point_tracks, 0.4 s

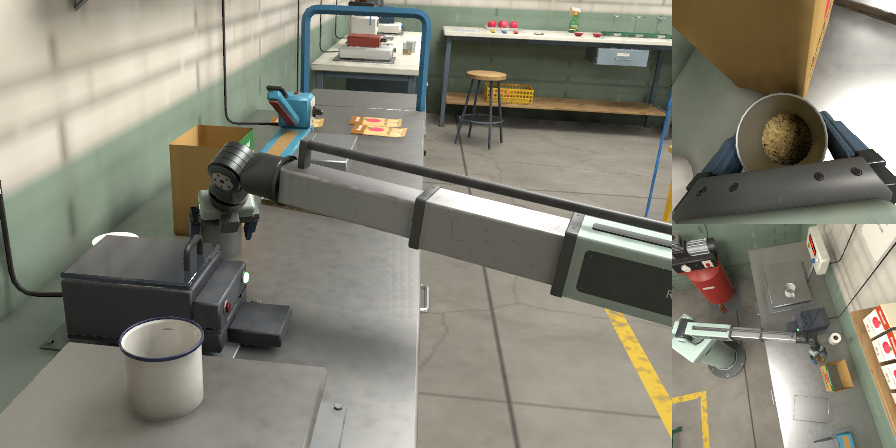R -222 18 1310, -23 52 82, 94 -9 32, 94. Camera 528, 3 -93 -36
0: (226.3, 198.5, 1.211)
1: (190.1, 235.4, 1.292)
2: (249.1, 229.8, 1.328)

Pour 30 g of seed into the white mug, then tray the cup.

0: (226.3, 198.4, 1.211)
1: (203.4, 234.1, 1.300)
2: (236.4, 231.0, 1.320)
